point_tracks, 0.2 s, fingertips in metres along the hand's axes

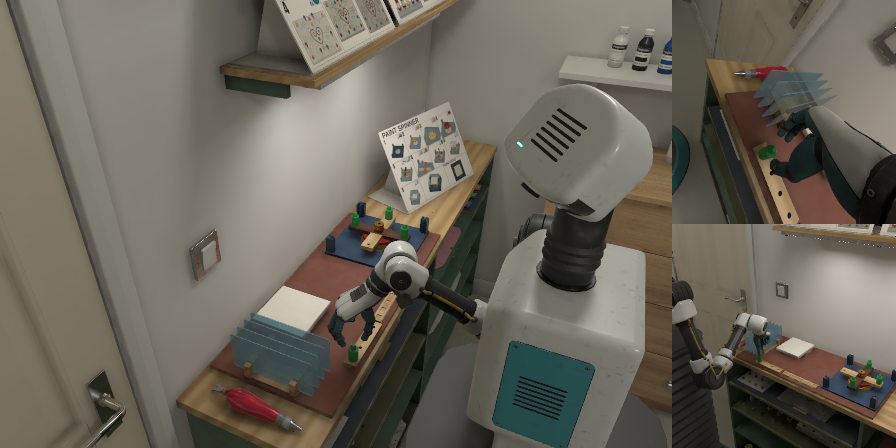R 40 262 1222, 1 84 54, -98 11 -15, 37, tips 15 21 125, 24 73 125, 6 73 126, -10 40 66, -21 39 60. Base. Camera 970, -1 -84 -54
0: (352.9, 296.8, 1.157)
1: (364.3, 334.8, 1.227)
2: (340.3, 338.3, 1.218)
3 thumb: (0.015, 0.021, 0.125)
4 index: (0.024, 0.073, 0.125)
5 middle: (0.006, 0.073, 0.126)
6 ring: (-0.010, 0.040, 0.066)
7 little: (-0.021, 0.039, 0.060)
base: (0.000, 0.000, 0.000)

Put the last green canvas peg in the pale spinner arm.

0: (352.9, 301.4, 1.163)
1: (364.4, 339.0, 1.232)
2: (340.4, 342.5, 1.223)
7 little: (-0.021, 0.040, 0.060)
